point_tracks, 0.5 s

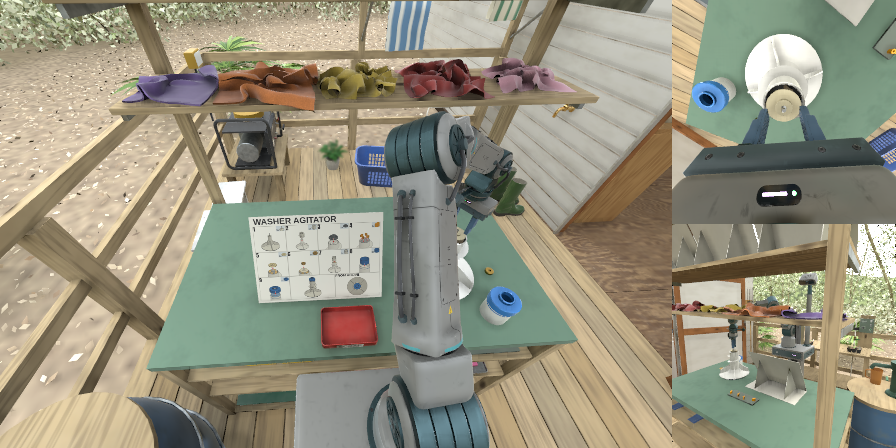R 377 3 791, 0 70 72, -62 -56 55, 44. Base. Camera 824, 0 -70 -71
0: (474.1, 193.3, 0.705)
1: (468.4, 230.2, 0.773)
2: (450.0, 218.3, 0.808)
base: (0.000, 0.000, 0.000)

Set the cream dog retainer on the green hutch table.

0: (471.5, 198.9, 0.718)
1: (466.1, 234.7, 0.787)
2: (448.1, 222.8, 0.822)
